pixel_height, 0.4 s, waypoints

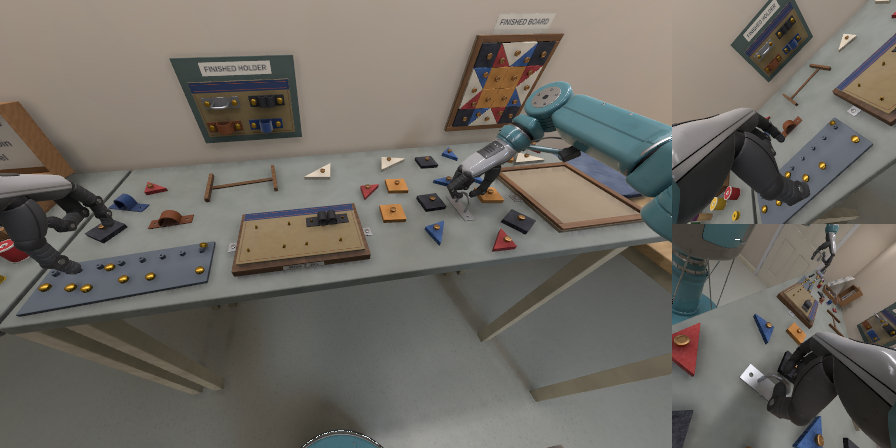R 312 347 428, 0 100 0, -99 0 -15, 8, tips 18 30 106, 18 63 107, 6 43 75. L -357 249 208, 0 100 0, 15 0 -99, 47, tips 15 -5 124, 16 -89 125, 6 -44 74. Base. Head -9 46. Camera 380, 0 72 70, 100 0 0

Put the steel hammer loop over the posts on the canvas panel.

R463197033500500500493t500505500i500496500m500500500 L088240132500500500501t500501500i500500500m500500500
